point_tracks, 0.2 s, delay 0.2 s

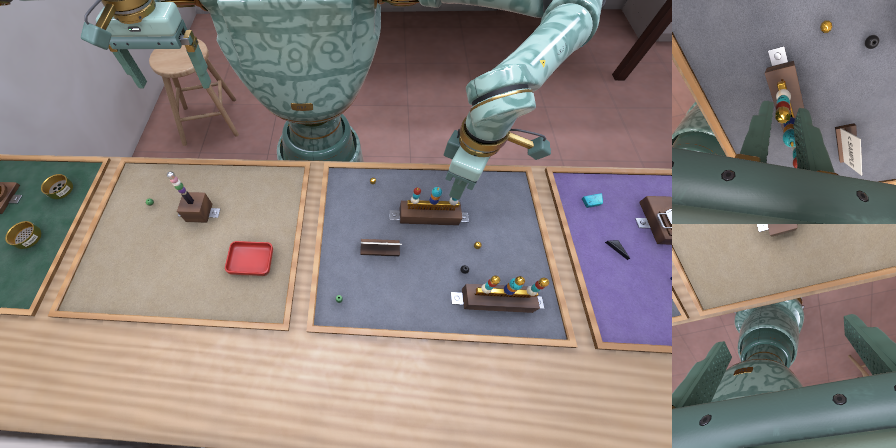R -292 -257 619, 5 49 87, -100 -3 7, 110. L 231 -70 651, 5 48 87, -52 76 -39, 22. Base. Camera 657, -5 -49 -87
0: (133.9, 9.4, 0.515)
1: (206.6, 78.5, 0.615)
2: (136.2, 78.5, 0.624)
10: (478.5, 141.4, 0.546)
11: (454.3, 193.6, 0.643)
12: (462.9, 177.4, 0.659)
base: (0.000, 0.000, 0.000)

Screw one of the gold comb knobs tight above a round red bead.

0: (134.0, 9.3, 0.515)
1: (206.6, 78.4, 0.615)
2: (136.2, 78.4, 0.624)
10: (478.1, 141.5, 0.547)
11: (456.3, 189.3, 0.648)
12: (460.4, 181.6, 0.655)
